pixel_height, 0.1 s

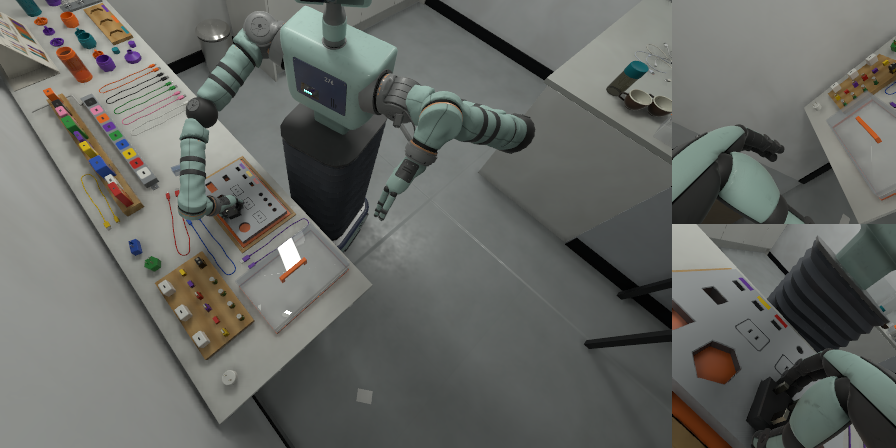R -313 977 517, -4 100 1, 75 2 67, 42, tips 12 11 105, 19 65 106, 5 65 106. L 157 593 357, 0 100 0, 55 0 84, 81, tips 13 10 103, 18 -89 104, 3 -90 105. Base. Camera 1019, 5 90 44, 100 -6 0

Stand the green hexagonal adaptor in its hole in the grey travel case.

R230210047500500500515t500494500i500509500m500509500 L389198426 B500500500
